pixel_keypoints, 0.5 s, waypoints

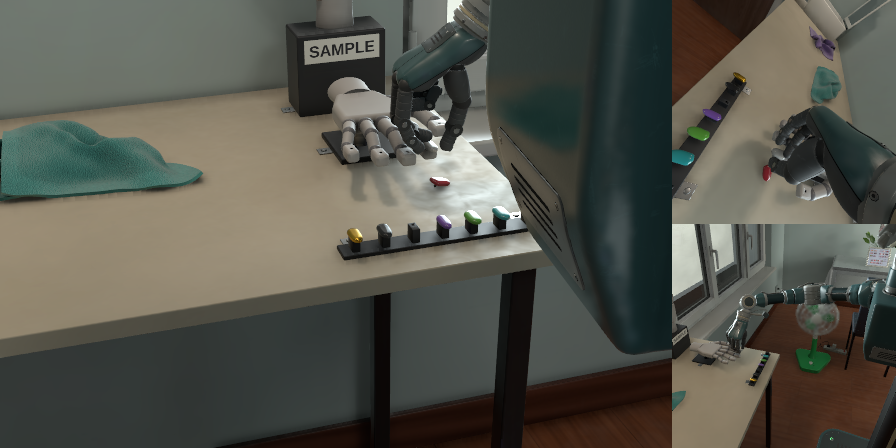R 107 -98 1193, 2 86 52, -99 9 -12, 12, tips 19 25 124, 23 59 123, 4 45 118, -9 33 67, -20 34 60. Base. Camera 534, -2 -89 -46

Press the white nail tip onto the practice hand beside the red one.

R592244505606385504575390504t500500500i497504502m501512506r499500500l500500500
